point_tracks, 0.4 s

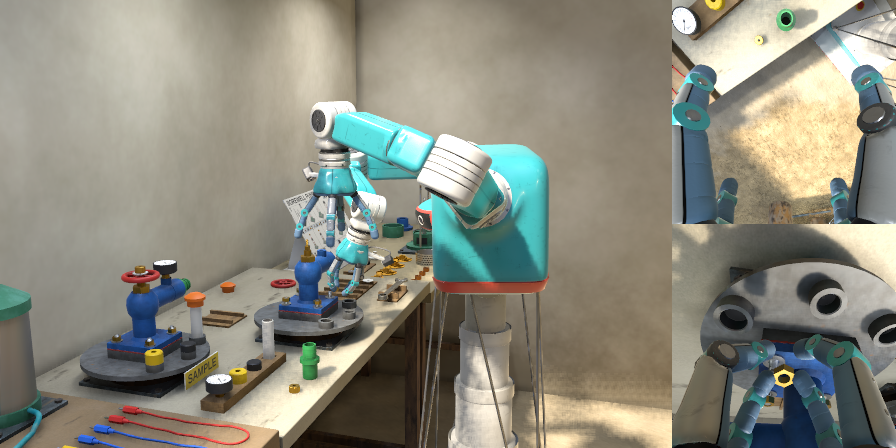R 13 156 1802, -30 92 25, -81 -11 -57, 25, tips 0 -19 123, 20 0 123, 0 20 123, -19 0 123. L 1 18 1391, 2 98 19, 15 -19 97, 126, tips 0 73 123, 73 0 123, 0 -73 123, -73 0 123. Base. Camera 605, -2 -98 -19
0: (355.4, 242.0, 1.772)
1: (347.6, 287.1, 1.815)
2: (332.8, 285.9, 1.789)
3: (0.000, -0.019, 0.123)
4: (0.020, 0.000, 0.123)
5: (0.000, 0.020, 0.123)
6: (-0.019, 0.000, 0.123)
10: (333.9, 169.3, 1.369)
11: (340.6, 224.9, 1.462)
12: (329.4, 240.3, 1.320)
13: (0.000, 0.073, 0.123)
14: (0.073, 0.000, 0.123)
15: (0.000, -0.073, 0.123)
16: (-0.073, 0.000, 0.123)
base: (0.000, 0.000, 0.000)

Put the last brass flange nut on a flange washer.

0: (354.7, 241.2, 1.782)
1: (346.6, 286.1, 1.824)
2: (332.5, 284.9, 1.799)
5: (0.000, 0.017, 0.122)
6: (-0.017, 0.000, 0.122)
10: (334.0, 169.1, 1.369)
11: (340.6, 224.7, 1.462)
12: (329.4, 240.1, 1.320)
